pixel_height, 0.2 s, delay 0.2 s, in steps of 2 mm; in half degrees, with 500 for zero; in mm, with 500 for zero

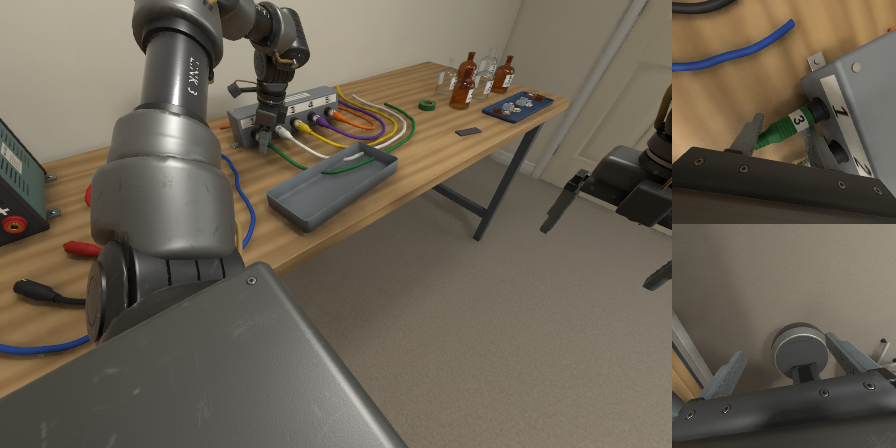R 344 277 237, 0 100 0, 62 0 -79, 110. L -198 375 715, -29 95 9, 3 -9 100, 56. Camera 1227, 0 70 72, 100 0 0

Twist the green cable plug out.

R598248476500500500500 L263140428510489500490
